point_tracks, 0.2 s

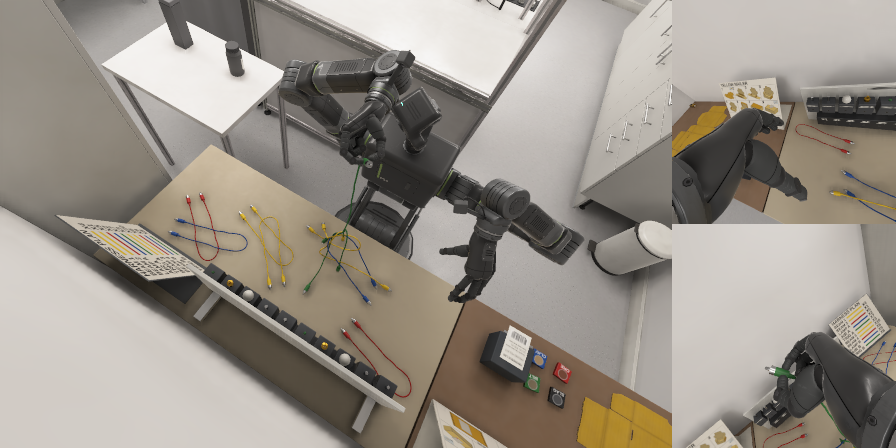R 60 -117 639, 18 98 -4, -97 17 -19, 2, tips 17 34 106, 18 56 109, 6 45 63, -10 43 56, -22 42 51. L 276 122 770, -36 43 83, -7 -90 43, 96, tips 15 12 123, 21 -106 124, 4 -106 125, -13 -107 122, -28 -104 102. Base. Camera 1105, 9 -44 -89
0: (353.9, 108.2, 0.645)
1: (369.5, 164.6, 0.641)
2: (359.4, 166.0, 0.637)
3: (0.017, 0.034, 0.106)
4: (0.018, 0.056, 0.109)
5: (0.006, 0.045, 0.063)
6: (-0.010, 0.043, 0.056)
7: (-0.022, 0.042, 0.051)
10: (484.9, 256.4, 0.671)
11: (442.6, 250.7, 0.795)
12: (453.3, 296.6, 0.745)
13: (0.015, 0.012, 0.123)
14: (0.021, -0.106, 0.124)
15: (0.004, -0.106, 0.125)
16: (-0.013, -0.107, 0.122)
17: (-0.028, -0.104, 0.102)
base: (0.000, 0.000, 0.000)

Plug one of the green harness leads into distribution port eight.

0: (353.9, 108.1, 0.644)
1: (369.1, 164.6, 0.641)
2: (359.8, 165.9, 0.637)
3: (0.020, 0.052, 0.095)
4: (0.023, 0.037, 0.094)
10: (484.8, 256.4, 0.671)
11: (442.5, 250.7, 0.795)
12: (453.2, 296.6, 0.745)
